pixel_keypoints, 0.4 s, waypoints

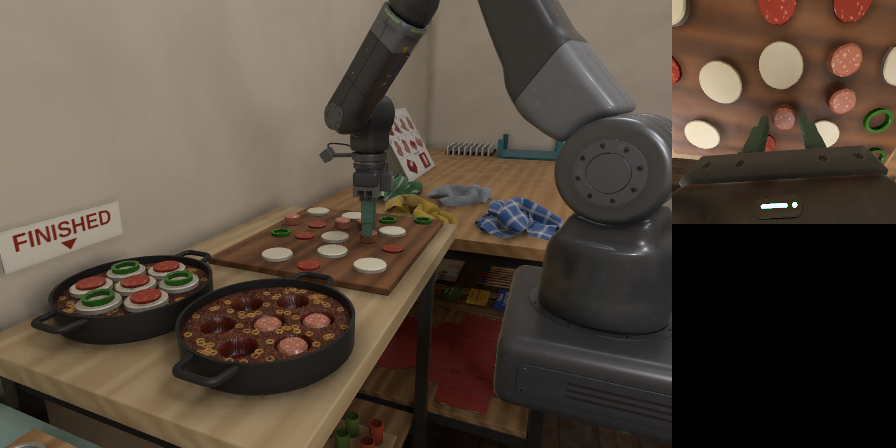R 67 5 930, 1 96 29, 22 -28 93, 43. Base. Camera 320, -1 -96 -29

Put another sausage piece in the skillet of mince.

R532418501529510504534498498 B500500500
